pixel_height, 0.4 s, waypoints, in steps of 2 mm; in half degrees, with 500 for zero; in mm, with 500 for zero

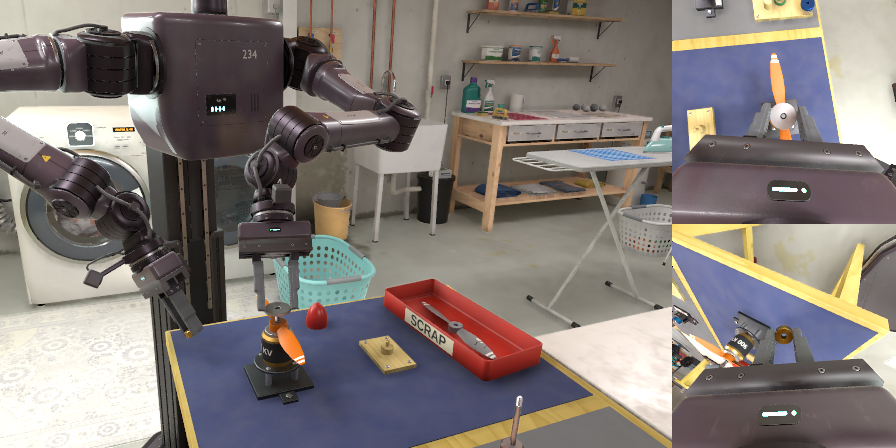R -224 440 782, 52 84 -17, -55 47 69, 25. L -77 368 735, 10 83 -55, -98 0 -18, 38. Camera 1366, 1 31 95, 100 -3 0

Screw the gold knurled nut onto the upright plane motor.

R190325463500500500475 L277312490500500500492
